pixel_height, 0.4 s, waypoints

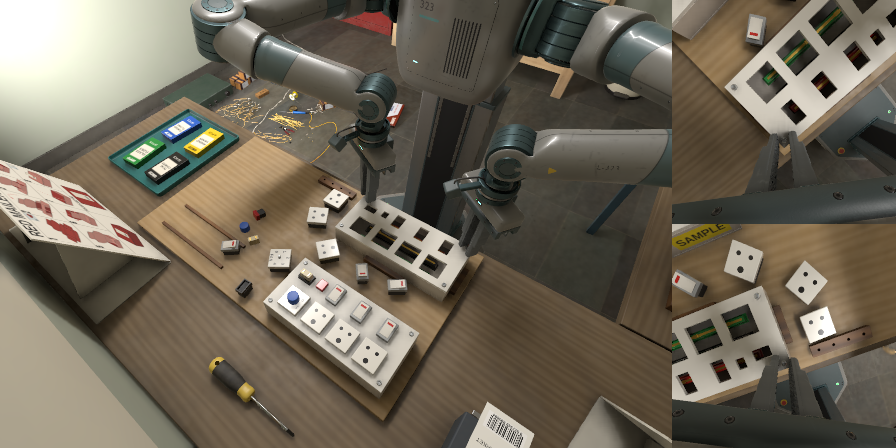R 60 651 600, 0 100 0, -40 0 92, 16. L 265 651 443, 0 100 0, -32 -1 95, 16. Base. Camera 727, -2 79 62, 100 3 0

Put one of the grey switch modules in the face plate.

R343185092500455500500 L449247106500454500500 B500500500
